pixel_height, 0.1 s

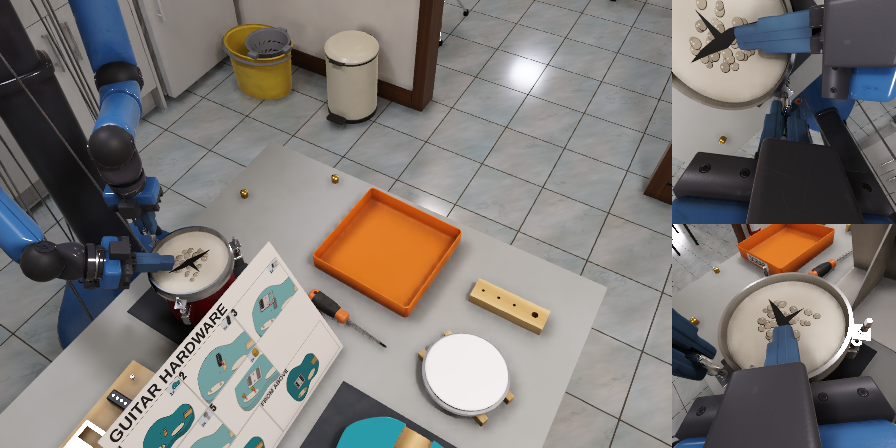R -372 946 668, 86 44 27, 30 0 -95, 0. L -414 910 736, 0 100 0, -100 0 0, 8. Base. Camera 1100, -3 78 63, 100 3 0

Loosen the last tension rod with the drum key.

R167263148500500502500 L148226185500500500492 B500500500
